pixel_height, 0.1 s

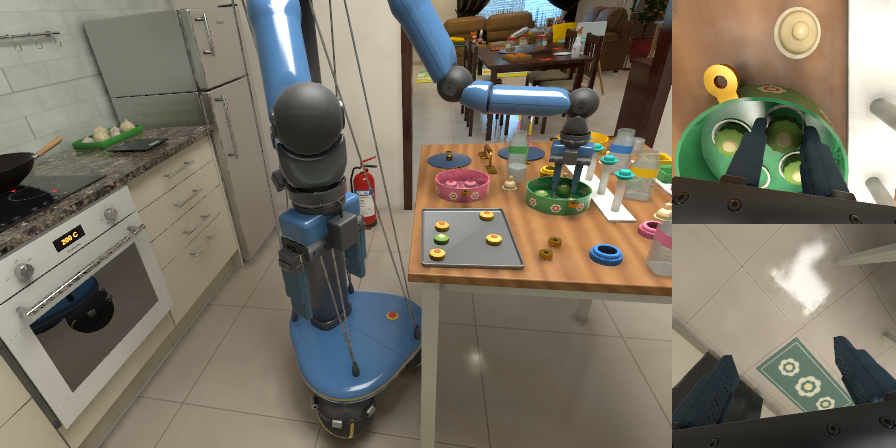R -40 318 412, 0 100 0, 68 0 73, 94. L 587 483 984, 0 100 0, 85 0 -53, 35. Base. Camera 519, -5 48 88, 99 10 0

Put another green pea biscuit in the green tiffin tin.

R329285201 L562189024500500500508 B500500500
